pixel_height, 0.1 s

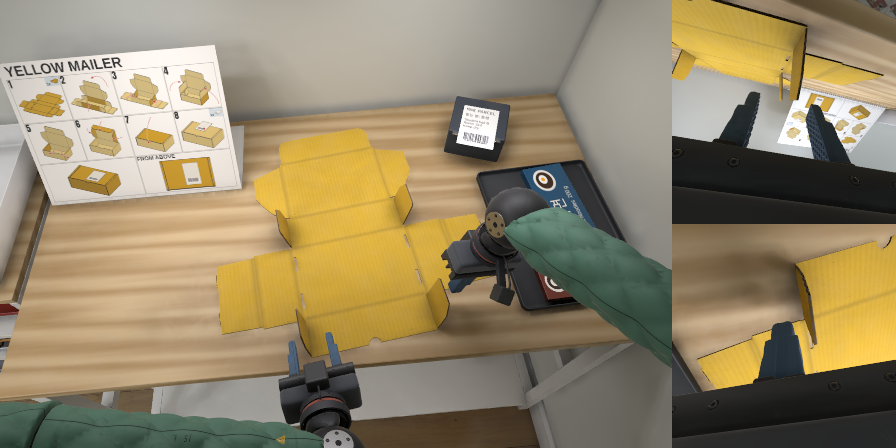R 181 770 343, -25 97 -5, -95 -25 -20, 0. L -72 743 229, -20 47 86, -98 0 -22, 50. Base. Camera 832, -4 85 53, 100 4 0

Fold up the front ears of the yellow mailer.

R436289059500500500501 L311345089 B500500500
